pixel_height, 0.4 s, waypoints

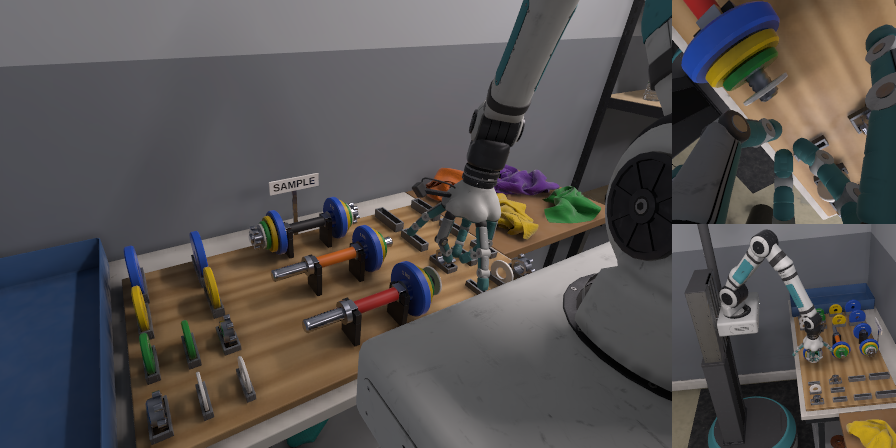R 237 427 625, -13 99 -7, 87 14 47, 17, tips 0 -17 146, 98 -32 140, 10 13 146, -10 13 146, -98 -32 141. Base. Camera 561, 1 50 87, 100 -1 0

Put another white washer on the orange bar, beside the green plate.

R503247118507500487506t500497501i514495490m502503500r498503500l486495489 B500500500
